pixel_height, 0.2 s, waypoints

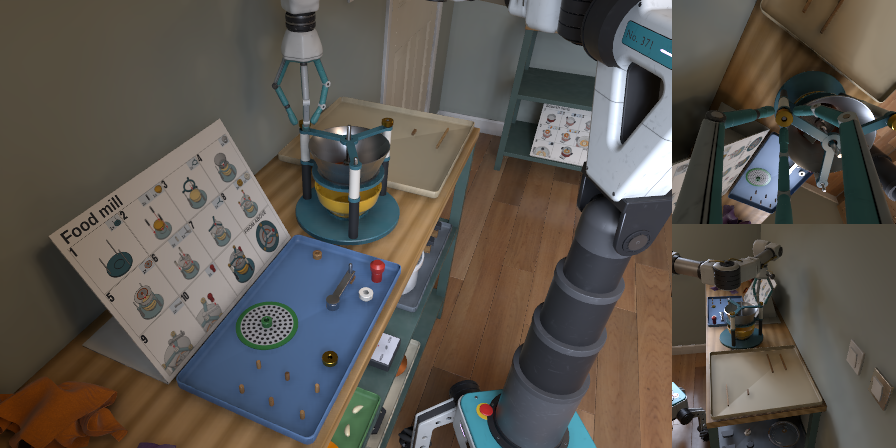R -67 499 1022, 0 100 0, 93 0 -36, 33, tips 0 -23 199, 20 12 199, -20 11 199. Base. Camera 717, 0 61 79, 100 -1 0

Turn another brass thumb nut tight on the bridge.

R304121218500416500501t500501500i500500500m500499500 B500500500
